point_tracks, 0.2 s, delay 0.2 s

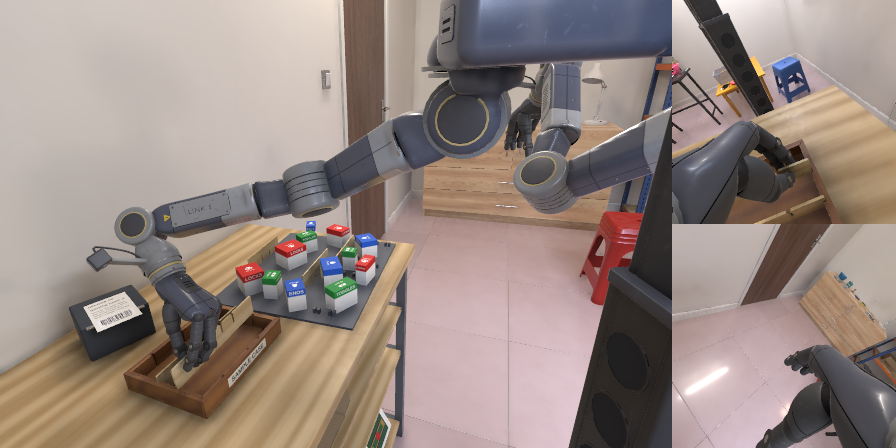R 473 -193 969, 5 93 37, 2 -37 93, 96, tips 15 -12 123, 21 106 124, 4 106 125, -13 107 122, -28 104 102. L -238 220 605, -2 100 6, -93 -4 37, 0, tips 15 -40 124, 24 -53 125, 6 -54 125, -10 -43 56, -22 -42 51. Base. Camera 1259, -5 -93 -37
0: (523.7, 99.8, 0.925)
1: (527.8, 152.7, 0.915)
2: (508.4, 144.5, 1.023)
3: (0.015, -0.012, 0.123)
4: (0.021, 0.106, 0.124)
5: (0.004, 0.106, 0.125)
6: (-0.013, 0.107, 0.122)
7: (-0.028, 0.104, 0.102)
10: (187.0, 285.6, 0.598)
11: (182.8, 357.9, 0.609)
12: (192.5, 360.0, 0.601)
13: (0.015, -0.040, 0.124)
14: (0.024, -0.053, 0.125)
15: (0.006, -0.054, 0.125)
16: (-0.010, -0.043, 0.056)
17: (-0.022, -0.042, 0.051)
base: (0.000, 0.000, 0.000)

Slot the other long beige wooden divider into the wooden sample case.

0: (523.8, 99.8, 0.925)
1: (527.8, 152.8, 0.915)
2: (508.4, 144.5, 1.023)
10: (187.7, 288.7, 0.599)
11: (183.4, 360.9, 0.610)
12: (193.0, 363.1, 0.602)
13: (0.014, -0.050, 0.120)
14: (0.023, -0.049, 0.123)
15: (0.006, -0.048, 0.122)
16: (-0.011, -0.042, 0.056)
17: (-0.021, -0.042, 0.051)
